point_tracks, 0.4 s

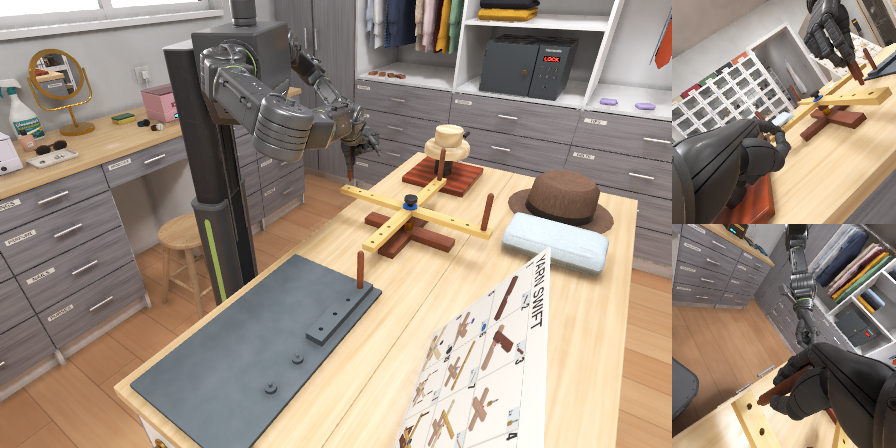R 39 -173 1136, 3 81 59, 21 -58 79, 10, tips 12 27 104, 20 50 105, 5 50 105, -8 35 52, -18 33 47. L 113 -224 1318, 24 96 14, -64 5 77, 0, tips 28 -66 79, 24 -92 102, 4 -33 54, -8 -32 49, -18 -32 46. Base. Camera 629, -1 -84 -54
0: (348.2, 122.3, 1.065)
1: (347.8, 164.9, 1.124)
2: (349.7, 160.1, 1.148)
3: (0.012, 0.027, 0.104)
4: (0.020, 0.050, 0.105)
5: (0.005, 0.050, 0.105)
6: (-0.008, 0.035, 0.052)
7: (-0.018, 0.033, 0.047)
10: (360.9, 119.3, 1.301)
11: (367.0, 155.9, 1.325)
12: (371.3, 154.9, 1.310)
13: (0.028, -0.066, 0.079)
14: (0.024, -0.092, 0.102)
15: (0.004, -0.033, 0.054)
16: (-0.008, -0.032, 0.049)
17: (-0.018, -0.032, 0.046)
base: (0.000, 0.000, 0.000)

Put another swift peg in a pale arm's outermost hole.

0: (348.2, 126.2, 1.069)
1: (346.7, 167.6, 1.131)
2: (348.0, 164.4, 1.147)
3: (0.012, 0.031, 0.103)
4: (0.019, 0.049, 0.105)
5: (0.005, 0.048, 0.105)
10: (360.9, 119.3, 1.301)
11: (367.0, 155.9, 1.325)
12: (371.2, 154.8, 1.310)
14: (0.024, -0.093, 0.102)
16: (-0.008, -0.032, 0.050)
